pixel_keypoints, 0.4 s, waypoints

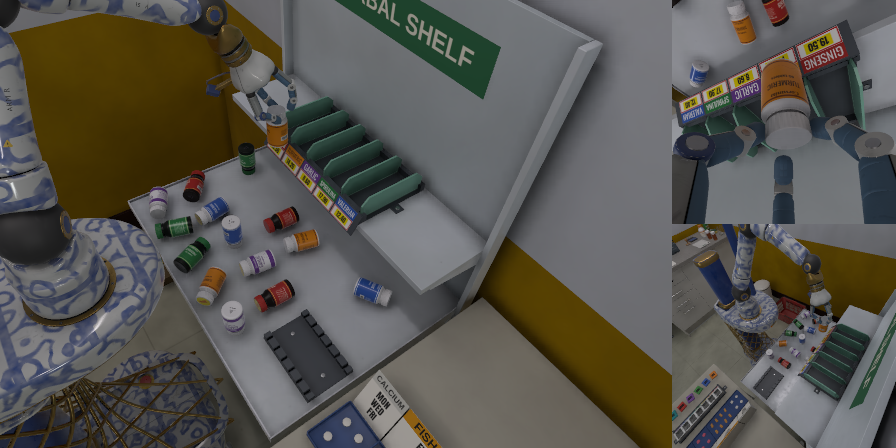R -119 -246 1015, 43 49 76, 29 -87 39, 37, tips 0 -25 146, 29 17 148, -19 10 146. Base. Camera 1728, 5 -65 -76

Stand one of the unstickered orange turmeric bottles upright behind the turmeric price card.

R463243501486310516485287510t500505499i496495499m500500500 B500500500
